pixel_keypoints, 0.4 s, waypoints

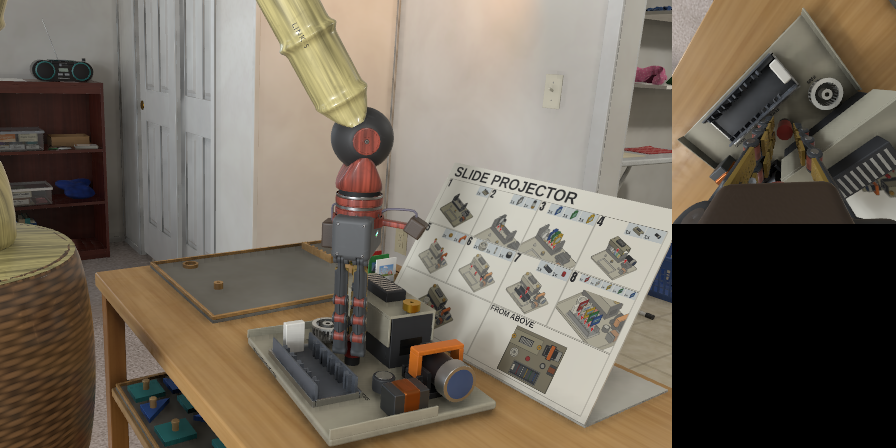R 24 156 923, -4 97 24, 24 -22 95, 30. Base. Camera 435, 5 -97 -24

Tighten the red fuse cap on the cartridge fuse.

R520542500514668515517660485 B500500500
